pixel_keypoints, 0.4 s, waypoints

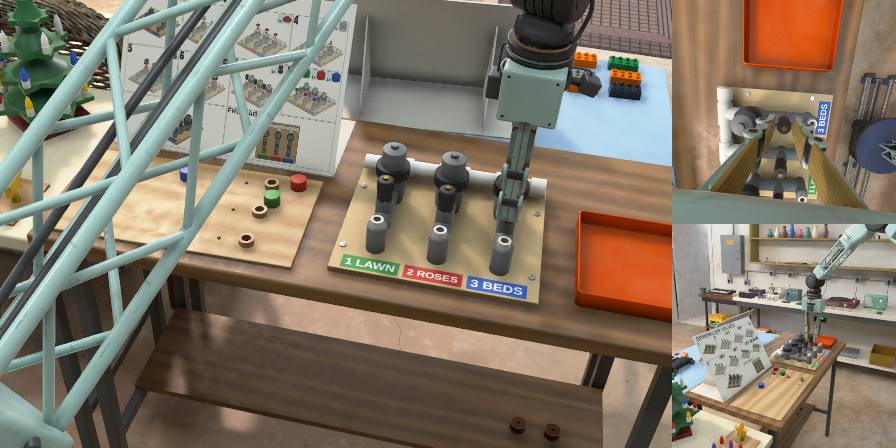R 264 -39 1255, -2 77 63, -29 60 -75, 35. Base. Camera 1662, 3 -77 -63

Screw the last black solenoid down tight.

R686359500664444499683476501 B500500500
